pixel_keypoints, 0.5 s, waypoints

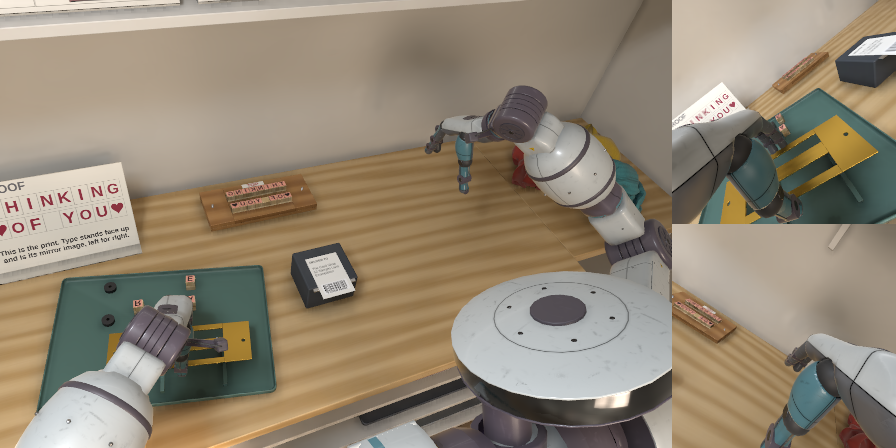R 260 -134 1240, -12 68 72, -39 -70 60, 119, tips 21 -14 152, 30 130 154, 6 130 155. L -304 236 1050, -12 67 74, 19 74 -64, 83, tips 21 -6 153, 33 -109 155, 9 -110 154. Base. Camera 1018, 12 -68 -72

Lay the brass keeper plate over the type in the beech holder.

R625350500i500500500m500500500 L361533529367616531364563520t501484500i499507500m500506499 B500500500
